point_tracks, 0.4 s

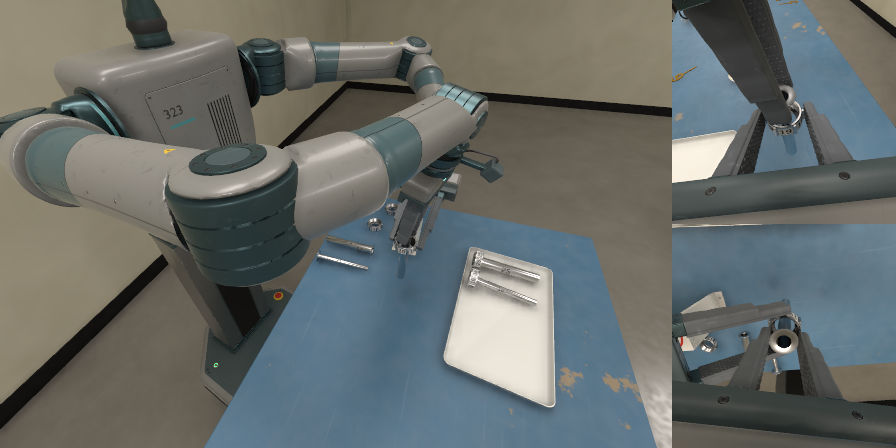R 150 15 624, -8 67 74, -60 56 -57, 36. L 154 33 650, -38 91 -16, -88 -29 38, 51. Base. Camera 690, -4 -74 -68
0: (424.6, 186.4, 0.535)
1: (413.1, 222.7, 0.640)
2: (400.8, 238.1, 0.608)
10: (424.3, 188.9, 0.670)
11: (390.6, 233.3, 0.664)
12: (422.4, 243.7, 0.637)
base: (0.000, 0.000, 0.000)

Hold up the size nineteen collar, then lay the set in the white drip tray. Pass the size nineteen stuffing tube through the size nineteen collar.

0: (423.0, 193.7, 0.546)
1: (413.3, 226.2, 0.655)
2: (398.0, 245.8, 0.615)
10: (424.1, 188.7, 0.670)
11: (392.6, 233.9, 0.662)
12: (420.0, 242.7, 0.638)
